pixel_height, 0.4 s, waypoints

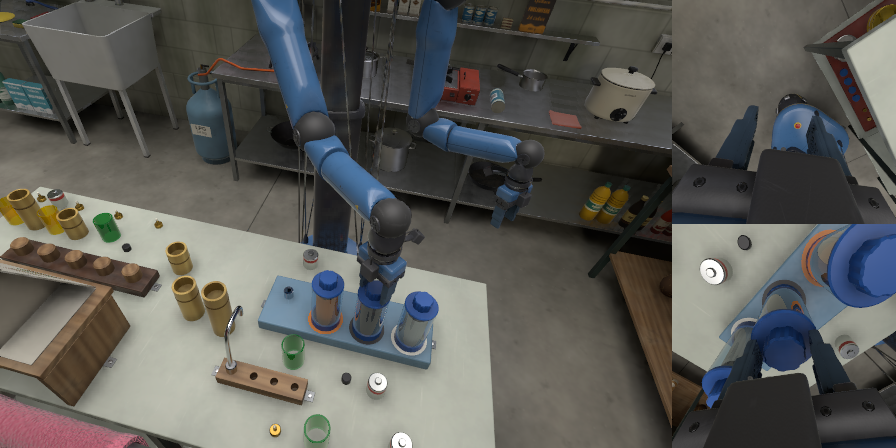R 131 712 511, 0 100 -1, -67 1 74, 54. L 550 775 828, 4 100 -8, -85 0 -53, 56. Base. Camera 925, 4 70 71, 100 -6 0

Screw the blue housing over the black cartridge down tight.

R374288214500404501500 L502218151 B500500500
